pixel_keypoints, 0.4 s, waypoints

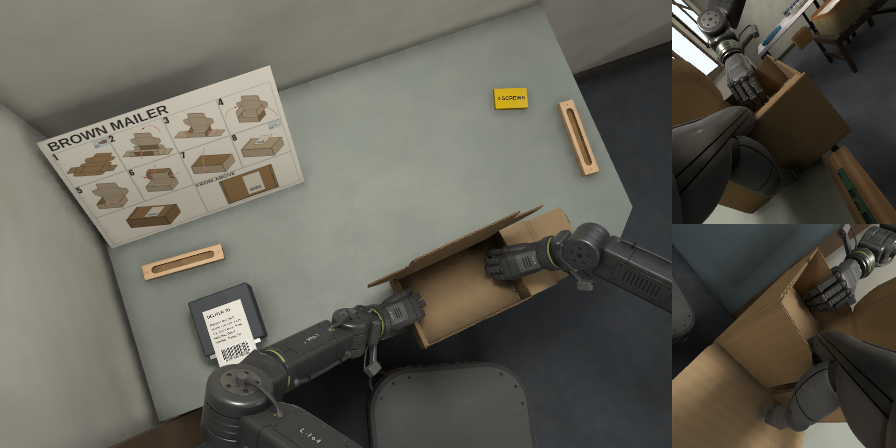R 344 85 1337, -10 -1 100, -93 35 -9, 35, tips 12 15 104, 17 63 105, 3 63 105, -10 63 102, -23 65 92. L 145 182 1313, 17 10 98, -91 41 12, 7, tips 12 -29 104, 18 -49 104, 4 -49 104, -11 -51 101, -23 -52 92. Base. Camera 2092, 1 -19 -98

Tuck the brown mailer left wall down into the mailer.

R688567506680553505652569505t501500500i502501501m500500500r500500500l500500500 L565638510566637509574631509t502488496i500501499m500500500r500500500l500501500 B500500500
